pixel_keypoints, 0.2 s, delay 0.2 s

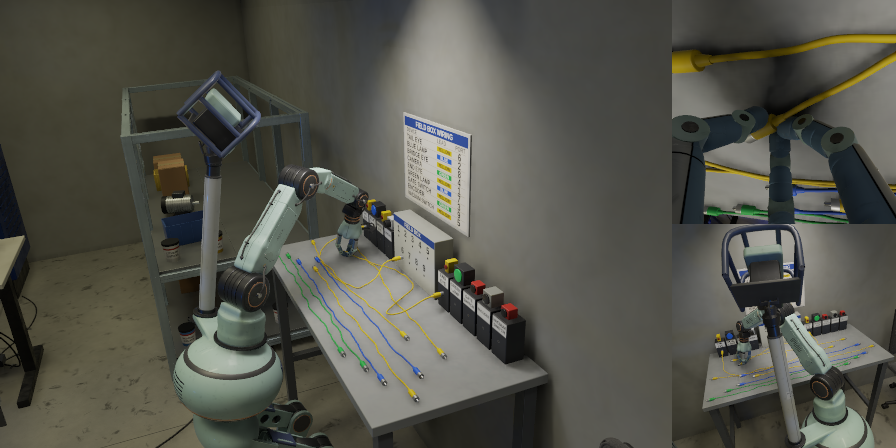R 41 116 2211, -13 86 49, -34 43 -84, 6, tips 0 -23 144, 2 0 145, -7 0 146. Base. Camera 937, -7 -93 -37

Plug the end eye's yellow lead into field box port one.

R517500498512536500510544493t500519492i475486479m529487478 B500500500
